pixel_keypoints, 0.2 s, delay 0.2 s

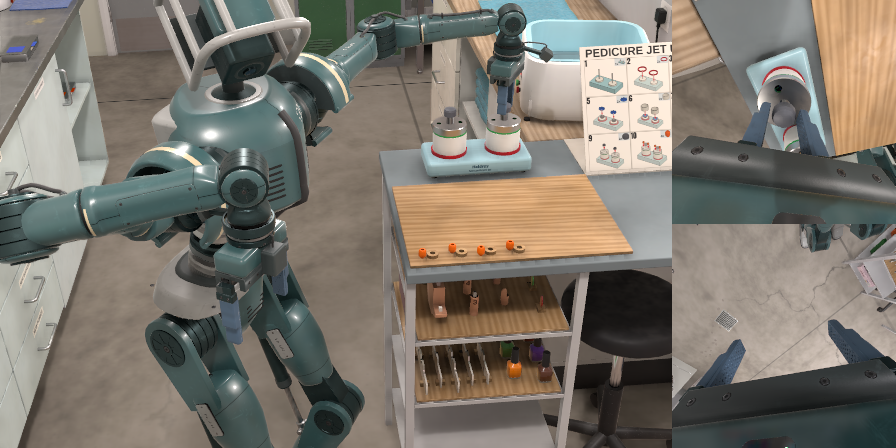R -108 119 1230, 4 85 53, 46 -48 74, 110. L 398 -278 2084, 3 85 53, -46 48 -75, 36. Base. Camera 1040, -4 -85 -53

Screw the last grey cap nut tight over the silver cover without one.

L670250500664327503669318497 B500500500
